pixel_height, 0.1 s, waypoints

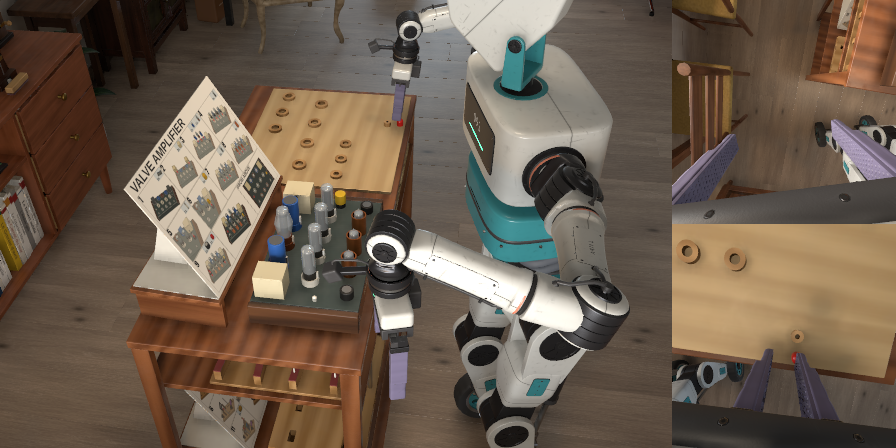R 121 1167 1830, -10 99 1, 18 0 98, 30. L 45 984 817, 0 100 0, -13 0 99, 128. Base. Camera 1233, -3 65 76, 100 4 0

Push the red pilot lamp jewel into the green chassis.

R399111053501500500500 L388357247500500500500 B500500499
